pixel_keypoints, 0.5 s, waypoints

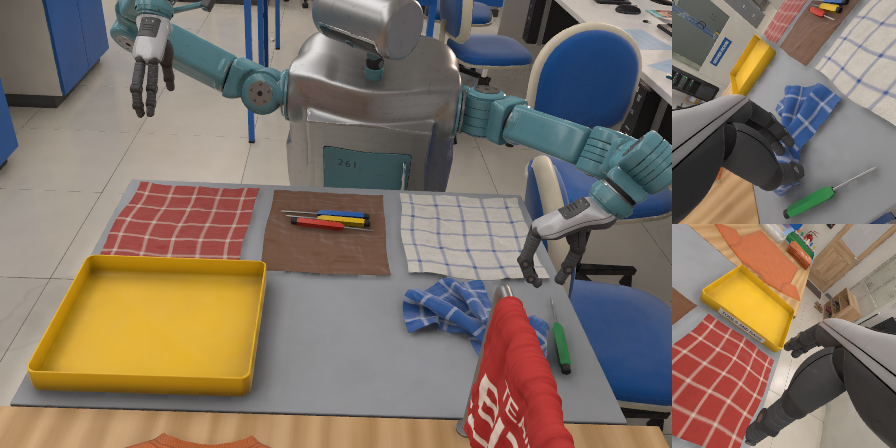R -319 -229 1116, -5 83 56, -13 55 -82, 96, tips 15 -12 123, 21 106 124, 4 106 125. L 327 80 957, -4 90 44, 100 4 1, 23, tips 15 -27 124, 21 -66 126, 4 -65 125. Base. Camera 685, 5 -83 -56

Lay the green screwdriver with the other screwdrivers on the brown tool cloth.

R315210500 L743513488741617490709613494t500502500i500498500m500497500 B500500500
